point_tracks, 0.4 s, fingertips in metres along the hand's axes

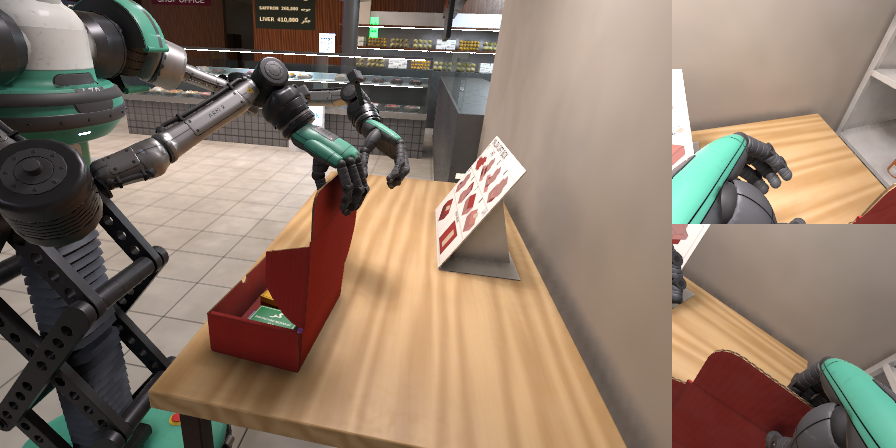R 7 -34 684, 5 93 37, 96 6 -29, 18, tips 15 30 124, 21 62 125, 4 63 125, -12 65 121, -27 66 110. L 86 -100 840, -29 90 -34, -94 -20 26, 39, tips 15 -20 124, 21 -74 125, 4 -74 125, -13 -74 122, -28 -76 109. Base. Camera 487, 4 -92 -39
0: (335.4, 129.8, 0.640)
1: (328.2, 202.1, 0.690)
2: (349.8, 203.2, 0.679)
3 thumb: (0.015, 0.030, 0.124)
4 index: (0.021, 0.062, 0.125)
5 middle: (0.004, 0.063, 0.125)
6 ring: (-0.012, 0.065, 0.121)
7 little: (-0.027, 0.066, 0.110)
10: (391.0, 126.4, 0.881)
11: (363.0, 171.7, 0.848)
12: (391.1, 176.7, 0.833)
13 thumb: (0.015, -0.020, 0.124)
14 index: (0.021, -0.074, 0.125)
15 middle: (0.004, -0.074, 0.125)
16 ring: (-0.013, -0.074, 0.122)
17 little: (-0.028, -0.076, 0.109)
base: (0.000, 0.000, 0.000)

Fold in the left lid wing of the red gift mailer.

0: (333.8, 144.2, 0.649)
1: (330.2, 214.7, 0.697)
2: (344.5, 215.6, 0.690)
3 thumb: (0.015, 0.035, 0.124)
4 index: (0.021, 0.055, 0.126)
5 middle: (0.004, 0.055, 0.125)
6 ring: (-0.012, 0.058, 0.121)
7 little: (-0.027, 0.056, 0.110)
10: (396.0, 178.8, 0.957)
11: (367.3, 207.6, 0.886)
12: (394.0, 214.1, 0.868)
15 middle: (0.004, -0.073, 0.125)
16 ring: (-0.012, -0.074, 0.122)
